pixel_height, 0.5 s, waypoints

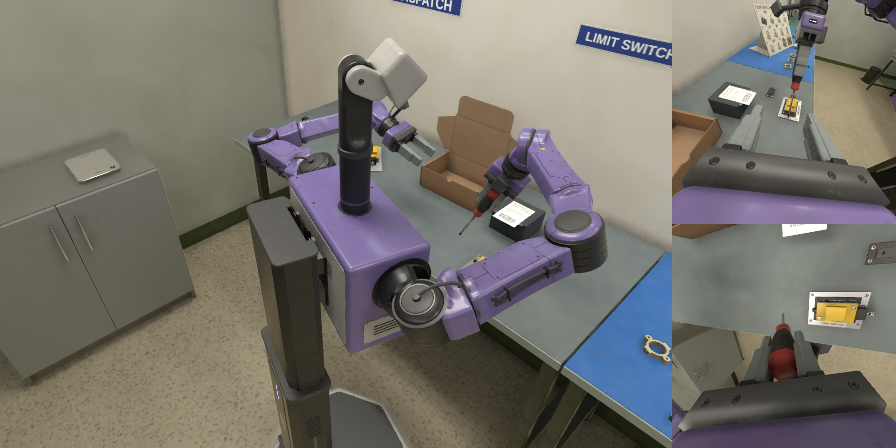R 387 721 989, -27 93 24, 69 36 -62, 30. L 241 683 1169, 70 34 -63, -67 0 -74, 58. Base. Camera 942, -1 62 78, 100 2 0

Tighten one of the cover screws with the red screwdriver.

R503213219474500470490 L423155259 B500500500
